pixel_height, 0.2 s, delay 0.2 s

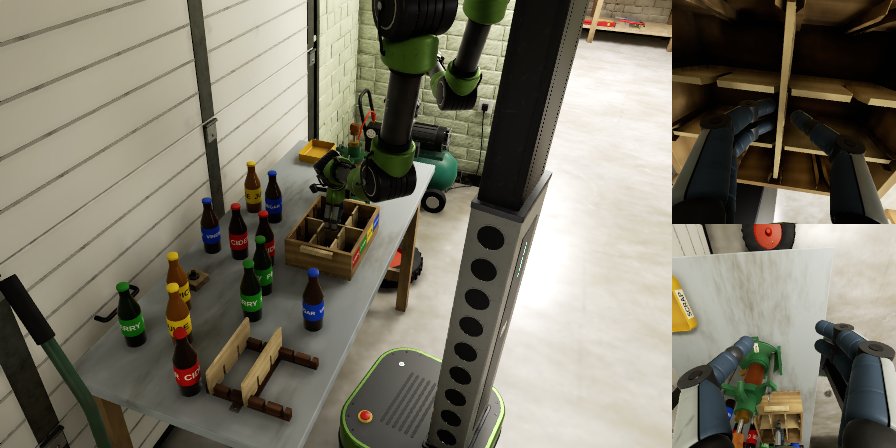R 260 797 1899, 0 100 0, 95 0 -32, 68, tips 0 -43 145, 12 42 147, -12 42 147. L 18 958 1402, -3 100 -8, 35 9 93, 17, tips 0 16 145, 12 -18 146, -12 -18 146. Base. Camera 1040, 1 56 83, 100 -2 0

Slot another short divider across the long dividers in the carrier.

R401113243500500500501t500500500i500500500m500500500 L331211140500496500508t500506500i500498500m500498500 B500500500
